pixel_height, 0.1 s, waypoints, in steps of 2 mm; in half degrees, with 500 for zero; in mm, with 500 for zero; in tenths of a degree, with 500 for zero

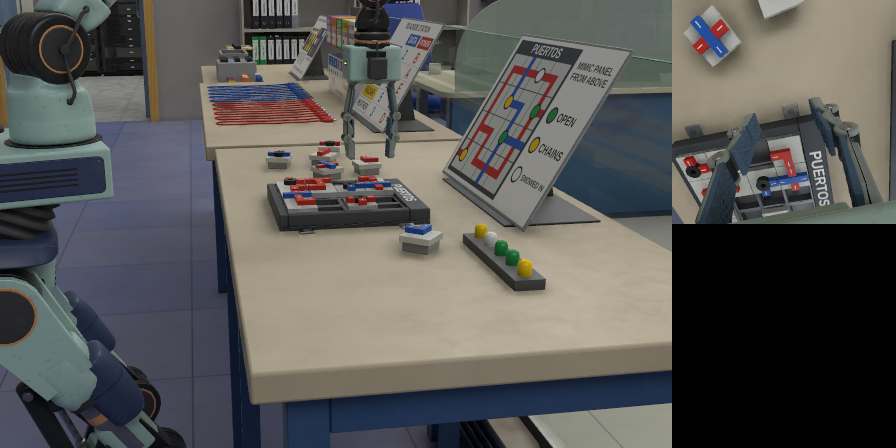R 62 287 1533, -1 100 0, 98 1 21, 62. Base. Camera 1217, 0 27 96, 100 0 0

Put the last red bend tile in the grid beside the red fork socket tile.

R368142465500506500499 B501500500
